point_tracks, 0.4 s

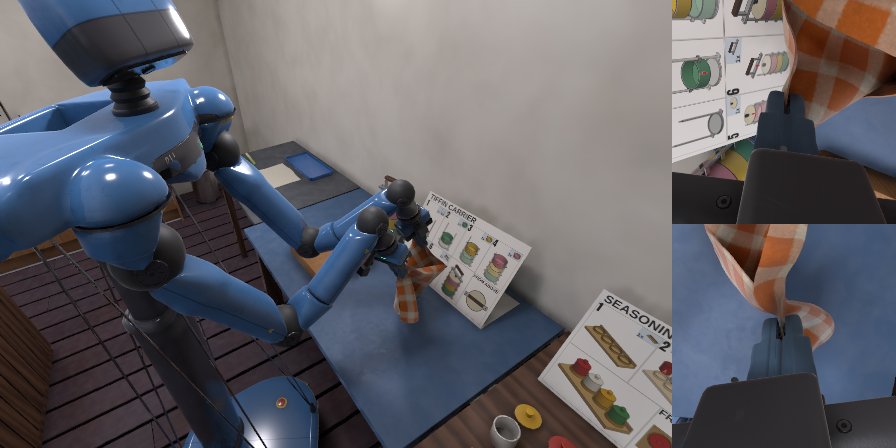R 179 132 956, 42 61 68, 73 23 -65, 4. L 262 56 1059, 42 61 68, -78 62 -7, 2. Base. Camera 1749, -6 -82 -57
0: (385.8, 246.3, 0.875)
1: (395.9, 269.3, 0.964)
2: (403.3, 272.1, 0.948)
10: (410.1, 217.1, 0.977)
11: (417.8, 243.5, 1.058)
12: (423.4, 239.0, 1.060)
base: (0.000, 0.000, 0.000)

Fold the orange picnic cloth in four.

0: (406.2, 228.7, 0.852)
1: (417.9, 252.5, 0.939)
2: (427.2, 250.2, 0.928)
10: (401.3, 194.3, 0.992)
11: (413.3, 218.8, 1.075)
12: (417.9, 214.3, 1.075)
